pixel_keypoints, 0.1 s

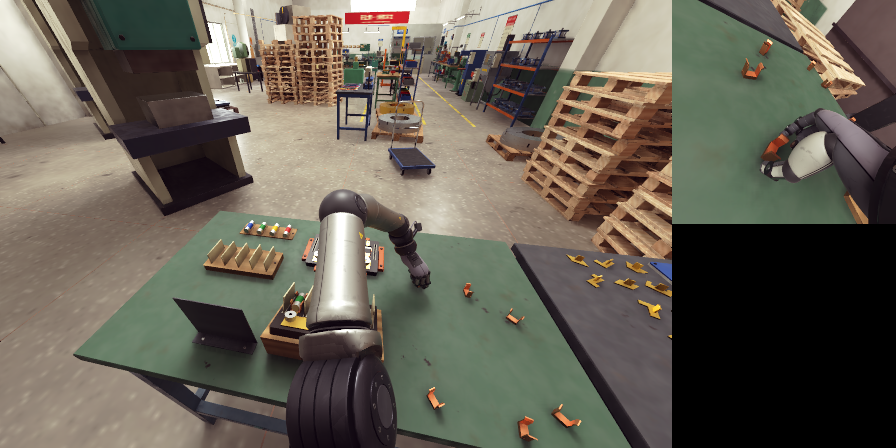R 262 179 716, 16 73 67, 44 56 -71, 25, tips 13 13 105, 13 66 105, 5 37 62, -8 34 55. Base. Head -80 38. Camera 1457, 0 -79 -62

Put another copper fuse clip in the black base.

R584547500576576496584588505t500505500i500495500m500500500r500500500 B500500500
